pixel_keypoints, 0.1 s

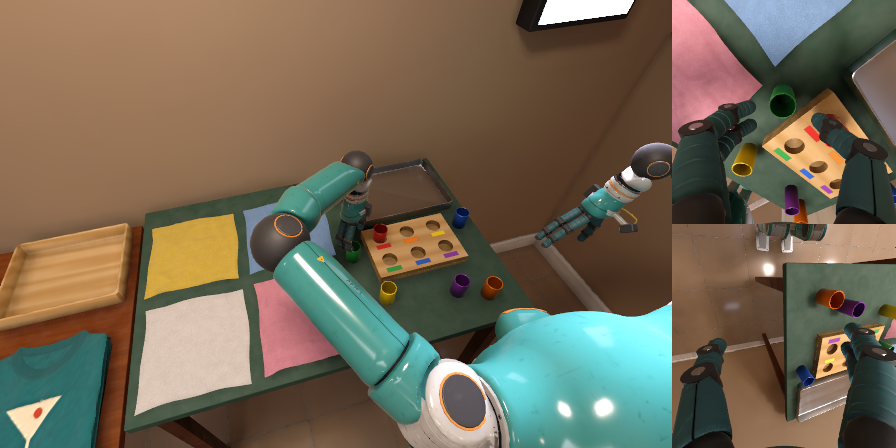R 551 33 853, -31 66 68, -90 2 -43, 126, tips 0 -75 146, 12 74 147, -12 74 147. L 48 31 948, 1 66 75, 50 -65 57, 61, tips 0 40 146, 12 -39 147, -12 -39 147. Base. Camera 1685, -1 -66 -75

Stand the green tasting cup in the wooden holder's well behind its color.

R752471506729520507696529494 L518469501525500503509533498t500500500i500500500m500500500 B500500500
